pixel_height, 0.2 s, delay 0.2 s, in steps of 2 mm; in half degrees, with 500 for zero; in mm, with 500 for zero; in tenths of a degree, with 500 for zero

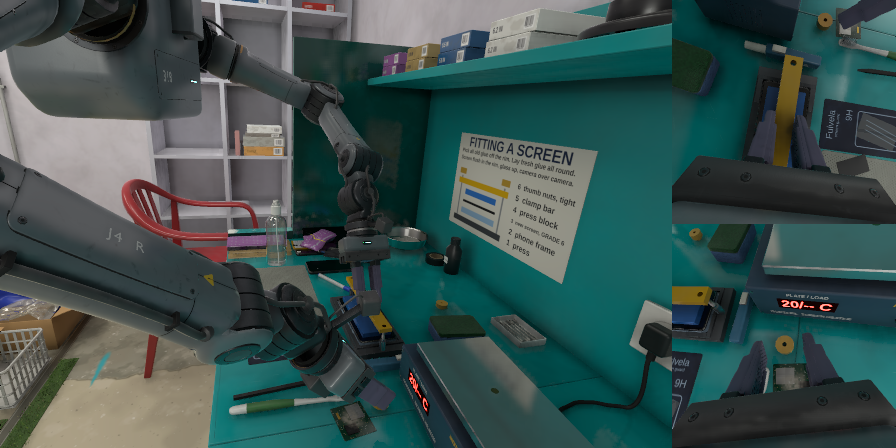R 71 387 424, 61 72 34, 48 0 -87, 46. L 82 362 635, 13 87 -48, -97 0 -26, 23. Base. Camera 1185, 1 31 95, 100 -4 0

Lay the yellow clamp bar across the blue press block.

R372384399 L368300407500500500477 B500500500
